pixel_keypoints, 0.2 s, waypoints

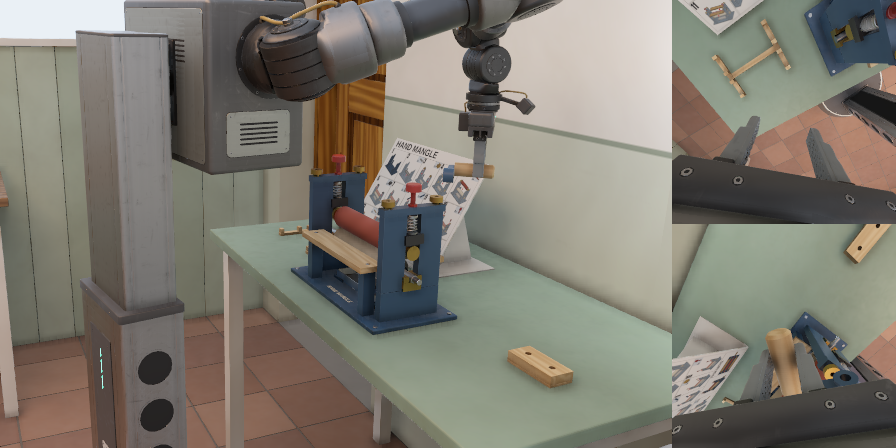R 287 -110 1465, -2 96 28, -24 27 -93, 27. L -120 -235 1810, -3 96 27, -29 25 -93, 58. Base. Camera 582, 3 -96 -27

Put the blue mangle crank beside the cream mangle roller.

R658345462655435458649440468 L452285500446361500457355500 B500500500
